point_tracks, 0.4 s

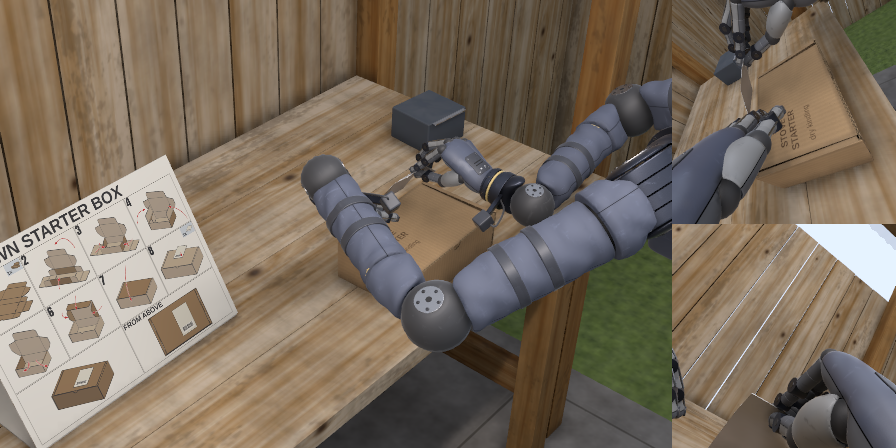R 147 -96 1859, -67 12 73, -37 -91 -19, 0, tips 16 42 123, 21 51 126, 3 52 124, -12 43 120, -27 49 109. L 37 44 1768, -2 83 56, -41 50 -76, 30, tips 56 -104 75, 27 -144 96, 5 -153 101, -18 -145 97, -40 -121 88. Base. Camera 1180, 1 -82 -58
0: (470.1, 157.4, 1.771)
1: (420.2, 174.0, 1.861)
2: (416.2, 163.7, 1.857)
3: (0.016, 0.042, 0.123)
4: (0.021, 0.051, 0.126)
5: (0.003, 0.052, 0.124)
6: (-0.012, 0.043, 0.120)
7: (-0.027, 0.049, 0.109)
10: (359.1, 188.8, 1.701)
11: (351.0, 256.9, 1.749)
12: (362.8, 241.5, 1.787)
13: (0.056, -0.104, 0.075)
14: (0.027, -0.144, 0.096)
15: (0.005, -0.153, 0.101)
16: (-0.018, -0.145, 0.097)
17: (-0.040, -0.121, 0.088)
base: (0.000, 0.000, 0.000)

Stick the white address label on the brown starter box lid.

0: (474.9, 168.4, 1.776)
1: (424.9, 184.4, 1.866)
2: (420.9, 174.1, 1.862)
3: (0.019, 0.070, 0.108)
4: (0.019, 0.028, 0.115)
5: (0.004, 0.043, 0.119)
10: (359.2, 188.6, 1.701)
11: (351.1, 256.8, 1.750)
12: (362.9, 241.3, 1.787)
13: (0.056, -0.103, 0.075)
16: (-0.018, -0.145, 0.098)
17: (-0.040, -0.123, 0.085)
